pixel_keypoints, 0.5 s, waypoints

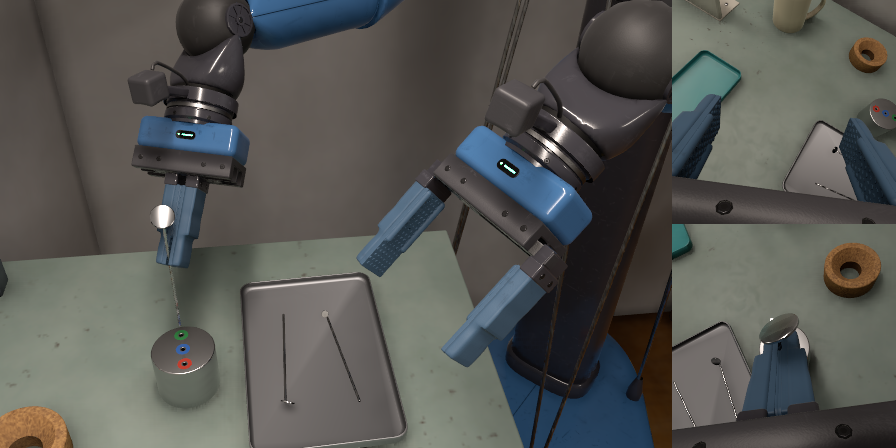R -150 28 693, -15 98 -12, -98 -13 16, 1. L 59 53 530, -66 75 9, -52 -54 66, 94. Camera 1453, 0 -78 -63

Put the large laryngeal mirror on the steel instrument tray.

R393356492385546501368542487 L695419500
